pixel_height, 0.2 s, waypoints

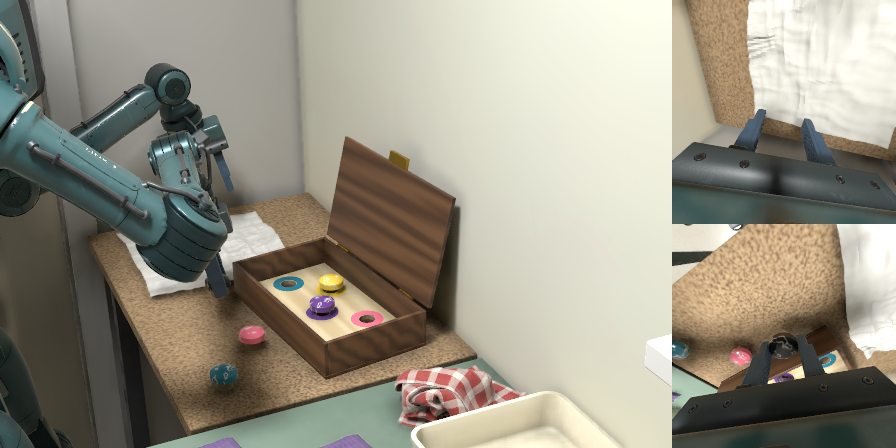R -197 776 1463, 22 98 4, -14 -1 99, 36. L -238 761 1775, 26 96 12, -94 28 -19, 50. Base. Camera 841, -1 43 91, 100 3 0

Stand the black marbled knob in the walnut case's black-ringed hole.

R227263099500510501488
